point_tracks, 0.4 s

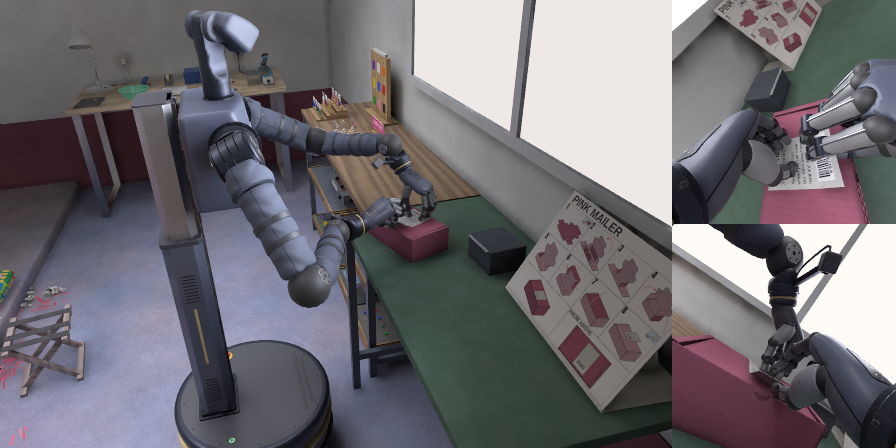R 183 -20 1532, 74 27 62, 45 -88 -14, 21, tips 15 29 124, 23 64 126, 6 65 125, -10 40 66, -22 39 59. L 241 -28 1560, 3 91 40, -80 -22 56, 25, tips 15 -25 125, 21 -66 125, 4 -65 125, -12 -67 121, -28 -69 109. Base. Camera 1601, -6 -88 -47
0: (368.9, 204.2, 1.458)
1: (394.0, 222.3, 1.535)
2: (400.4, 210.1, 1.529)
3: (0.015, 0.029, 0.124)
4: (0.023, 0.064, 0.126)
5: (0.006, 0.065, 0.125)
6: (-0.010, 0.040, 0.066)
7: (-0.022, 0.039, 0.059)
10: (416.7, 175.8, 1.512)
11: (408.5, 212.2, 1.573)
12: (421.9, 215.4, 1.548)
13: (0.015, -0.025, 0.125)
14: (0.021, -0.066, 0.125)
15: (0.004, -0.065, 0.125)
16: (-0.012, -0.067, 0.121)
17: (-0.028, -0.069, 0.109)
base: (0.000, 0.000, 0.000)

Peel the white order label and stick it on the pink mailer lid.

0: (365.5, 205.4, 1.450)
1: (390.8, 223.6, 1.527)
2: (397.3, 211.3, 1.521)
3: (0.016, 0.028, 0.124)
5: (0.006, 0.064, 0.125)
7: (-0.021, 0.040, 0.059)
10: (416.7, 179.9, 1.520)
11: (406.7, 215.5, 1.583)
12: (421.9, 219.6, 1.554)
13: (0.015, -0.024, 0.125)
15: (0.004, -0.075, 0.130)
16: (-0.013, -0.068, 0.122)
